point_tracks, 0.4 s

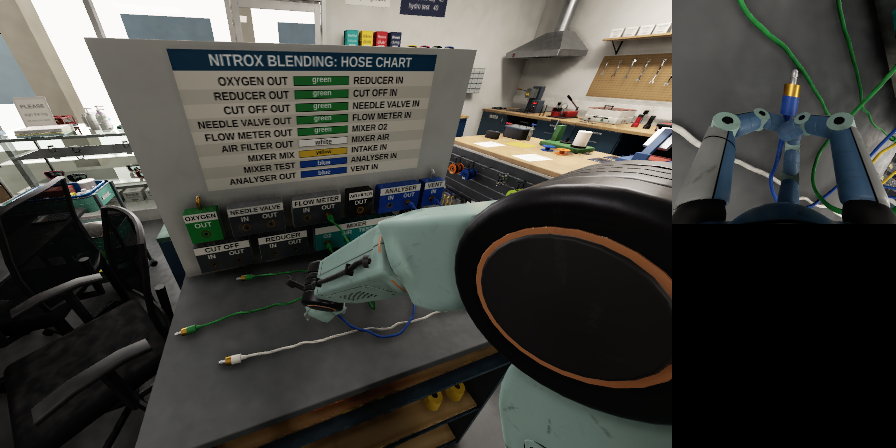R -29 219 654, -4 44 90, 82 -50 28, 0, tips 0 -7 134, 1 1 123, 4 10 134. Base. Head -17 32. Camera 562, 0 -85 -53
0: (324.3, 297.6, 0.546)
1: (321.1, 307.1, 0.651)
2: (327.4, 302.7, 0.656)
3: (0.000, -0.007, 0.134)
4: (0.001, 0.001, 0.123)
5: (0.004, 0.010, 0.134)
base: (0.000, 0.000, 0.000)
head: (-0.303, 0.553)

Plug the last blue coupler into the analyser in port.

0: (322.3, 301.1, 0.564)
1: (319.5, 309.7, 0.669)
2: (325.6, 305.4, 0.675)
3: (0.000, 0.004, 0.126)
4: (0.004, 0.003, 0.127)
5: (0.011, -0.006, 0.122)
